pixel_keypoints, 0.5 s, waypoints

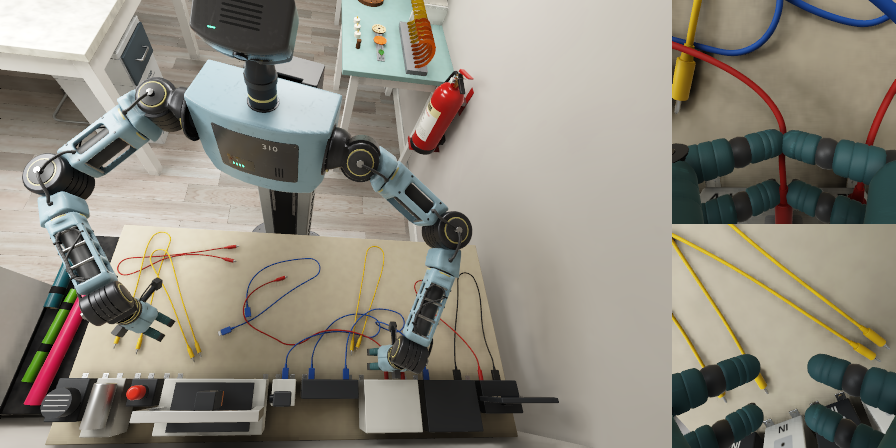R -479 255 799, -13 45 88, 90 44 -9, 26, tips 19 -21 109, 19 21 109, -19 21 109, -19 -21 109. L 142 404 903, -13 46 88, 99 7 11, 0, tips 19 5 109, 19 -7 110, -19 -8 109, -19 9 109. Base. Camera 984, 13 -45 -88

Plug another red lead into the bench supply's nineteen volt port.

R296633500309639500325653499t500500500i500501500m500500500r500500500 L561690457555695465540695461t500514500i500487499m500488500r500512501 B501500499
